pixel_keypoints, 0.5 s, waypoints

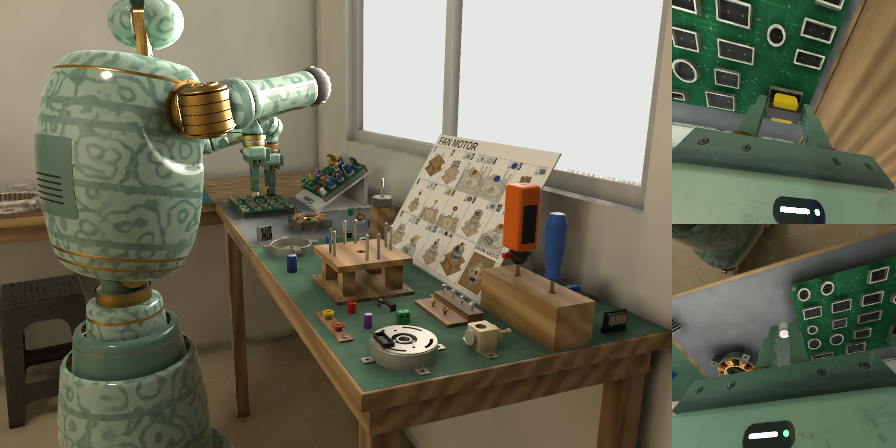R -235 -107 1663, 1 97 24, -32 -22 92, 13. L -220 -118 1906, 0 97 25, -34 -23 91, 47. Base. Camera 389, -1 -97 -24

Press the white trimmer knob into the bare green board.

R415383502418445506417443498 L433387498430437500436444495 B500500500
